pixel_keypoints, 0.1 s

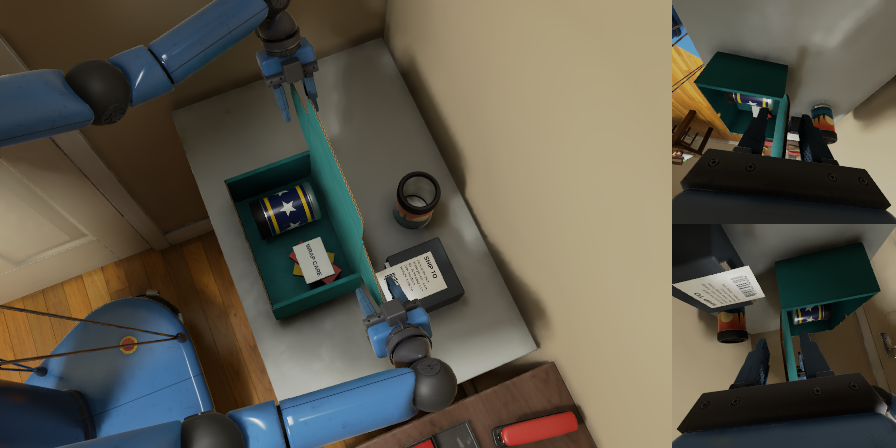R 69 116 1134, -29 -51 81, -93 35 -12, 44. L -68 -213 1236, 19 73 65, 93 -34 12, 44. Base. Camera 1301, 0 -31 -95

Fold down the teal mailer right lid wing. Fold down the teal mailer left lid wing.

R566669499 L446239499479318499447335500 B500500500
